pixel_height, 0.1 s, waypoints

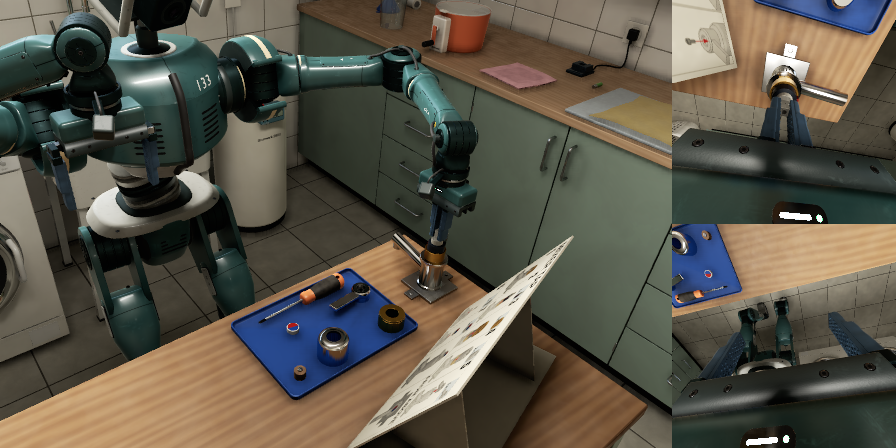R -299 455 720, 0 100 0, -79 0 -62, 110. L 240 680 958, -1 100 -2, -62 1 79, 10. Base. Camera 821, 3 57 82, 100 -5 0

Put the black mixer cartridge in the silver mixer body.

R112186366 L438232139500500500520 B500500500
